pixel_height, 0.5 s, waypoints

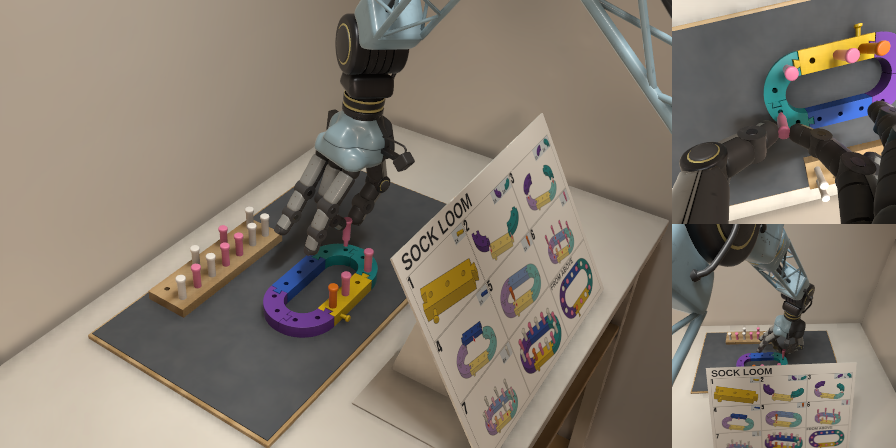R 35 727 1016, -9 99 -6, -76 -11 -64, 9, tips 0 -17 175, 30 95 176, 0 15 177, -30 103 174. Base. Camera 823, 1 59 81, 100 -2 0

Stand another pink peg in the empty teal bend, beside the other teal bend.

R347220086501500500491t500510496m500486494r500505496 B500500500
